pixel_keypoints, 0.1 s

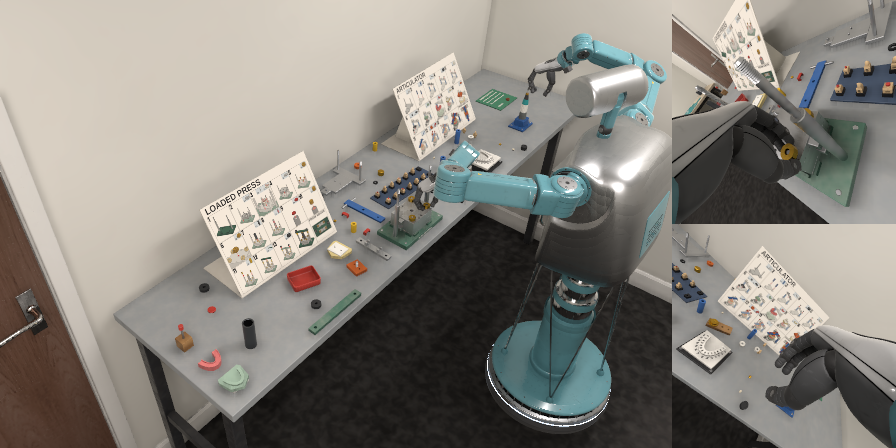R 744 -486 2267, 0 76 65, -75 -43 51, 29, tips 15 25 124, 23 69 125, 7 69 125. L 308 -65 2093, 0 76 65, 97 -17 19, 22, tips 16 -29 124, 24 -66 126, 7 -66 125. Base. Camera 1388, 0 -76 -64

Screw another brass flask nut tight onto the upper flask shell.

R708255500706303501696298499t500501500i500500500m500500500 L593427501593468500586471500t500489497i499507498m500505498 B500500500
